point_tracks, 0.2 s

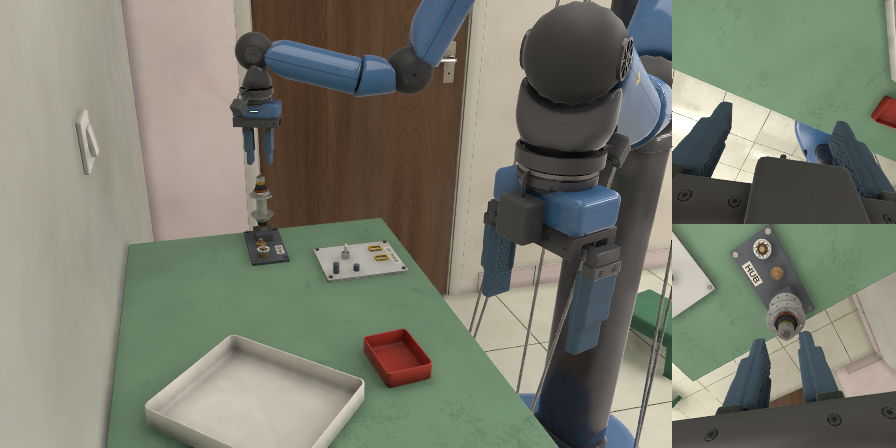R -163 -142 1349, 0 91 42, -99 -4 10, 29. L 180 75 566, 0 91 42, -48 -36 80, 94. Base. Camera 631, 0 -91 -42
0: (255.8, 101.6, 1.299)
1: (270.2, 157.3, 1.346)
2: (247.8, 156.6, 1.351)
10: (554.4, 181.2, 0.516)
11: (492.2, 278.7, 0.612)
12: (586.2, 338.3, 0.521)
base: (0.000, 0.000, 0.000)

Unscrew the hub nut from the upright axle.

0: (255.3, 103.6, 1.301)
1: (267.8, 160.6, 1.340)
2: (249.3, 157.1, 1.362)
10: (554.7, 180.8, 0.516)
11: (492.5, 278.3, 0.612)
12: (586.5, 337.9, 0.521)
